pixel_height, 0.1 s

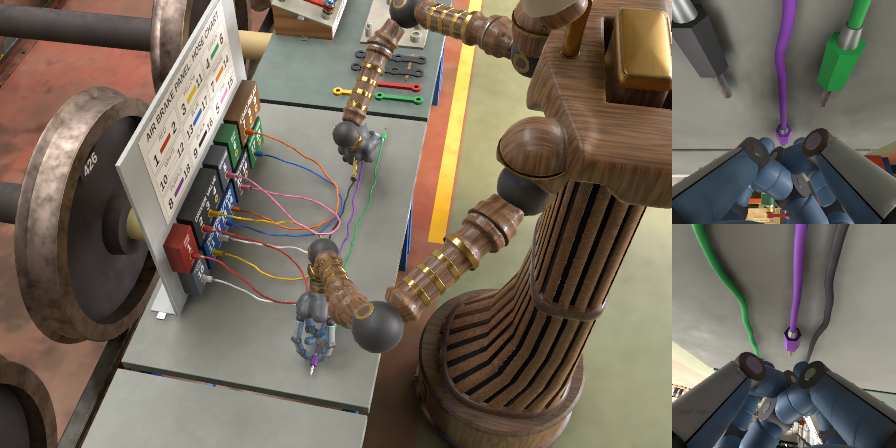R 32 1674 1705, 22 81 54, -63 -31 72, 0, tips 0 28 136, -29 2 100, 1 27 178, -27 0 179. L -125 1687 954, -11 82 -56, 81 40 43, 0, tips 0 -28 136, -30 -2 100, 0 -28 179, -27 0 179. Base. Camera 1705, -3 77 64, 100 4 0

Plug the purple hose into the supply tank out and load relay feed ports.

R366153020499500494500t500507486i504498514m500500500r500499500 L315352010500500500500t500493485i504502513m500500500r500500500 B500500500
